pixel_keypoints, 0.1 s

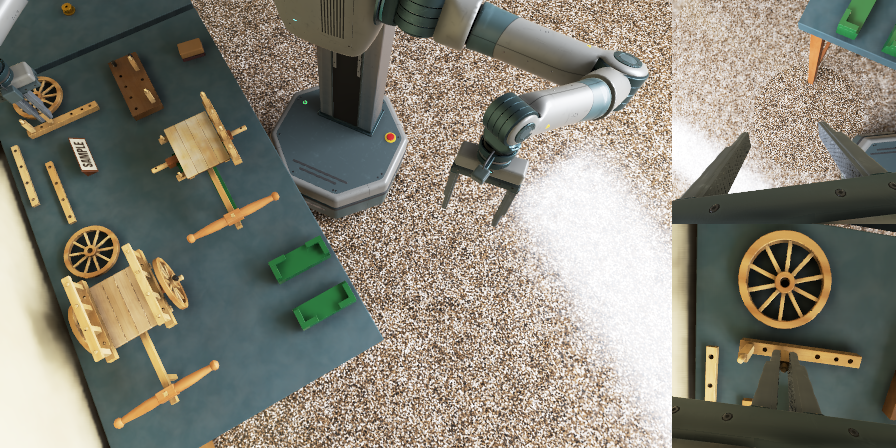R -812 -303 1235, 0 31 95, 88 -46 15, 12. L 295 -30 973, -1 58 81, -90 -35 24, 100. Base. Camera 1136, 0 -31 -95

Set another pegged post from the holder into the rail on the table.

R183303512208343512215338510 L648424500607464500660493500 B500500500
